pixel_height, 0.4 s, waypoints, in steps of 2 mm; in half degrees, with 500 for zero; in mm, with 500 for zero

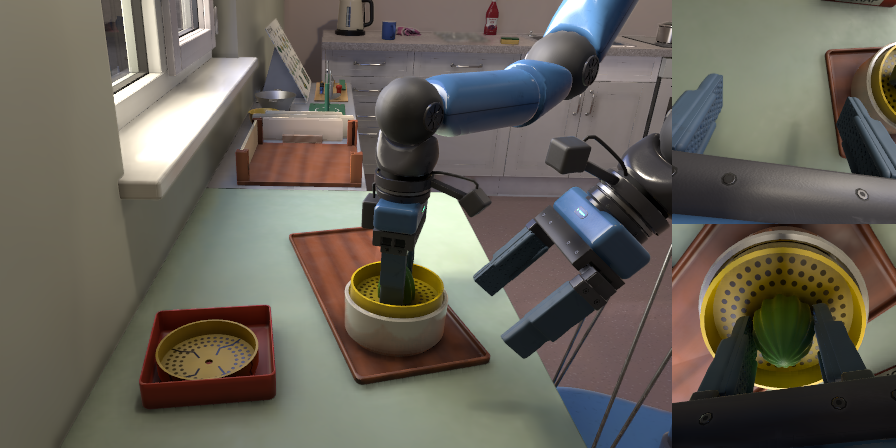R 85 372 647, 0 100 0, -29 0 -96, 47. L 165 292 469, -67 74 -1, -2 0 100, 94. Camera 1150, 1 41 91, 100 -2 0

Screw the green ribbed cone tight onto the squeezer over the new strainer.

R396286387500601500490 L504306429
